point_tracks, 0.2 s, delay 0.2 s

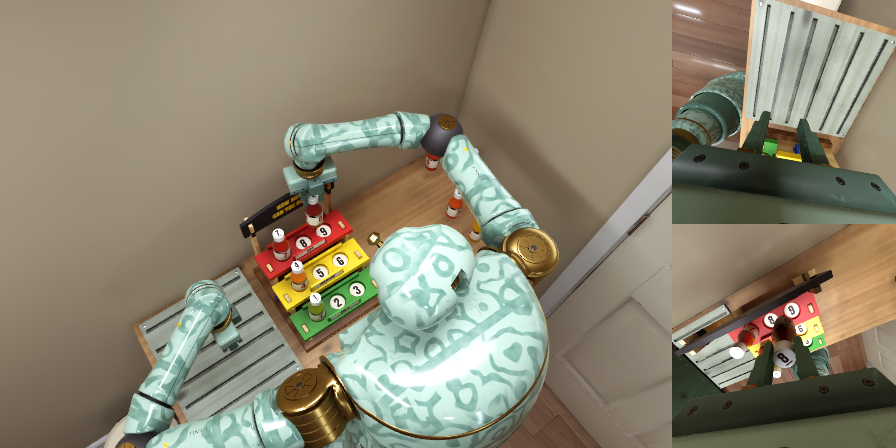R -56 -62 1264, 2 50 86, 93 -32 17, 27. L -247 259 1217, 2 50 87, -56 -71 42, 39. Base. Camera 2168, -1 -49 -87
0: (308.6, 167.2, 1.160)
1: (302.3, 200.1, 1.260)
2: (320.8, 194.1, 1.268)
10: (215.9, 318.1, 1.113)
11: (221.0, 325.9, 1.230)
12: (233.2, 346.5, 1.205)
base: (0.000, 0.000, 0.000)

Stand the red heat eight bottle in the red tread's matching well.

0: (294.6, 182.4, 1.175)
1: (294.2, 211.0, 1.279)
2: (302.5, 210.3, 1.280)
10: (215.9, 318.1, 1.113)
11: (221.1, 325.9, 1.229)
12: (233.3, 346.4, 1.205)
